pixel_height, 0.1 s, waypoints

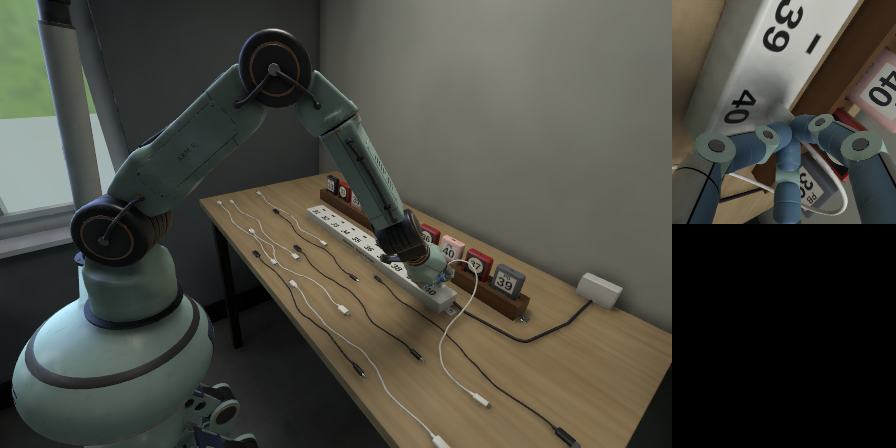R 266 488 632, 54 74 40, 60 -67 42, 2, tips 0 -3 145, 10 8 149, -7 8 148. Base. Camera 556, 2 48 88, 100 -3 0

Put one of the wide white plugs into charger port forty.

R437276072499500502499t500502499i489490493m509491494 B499500500
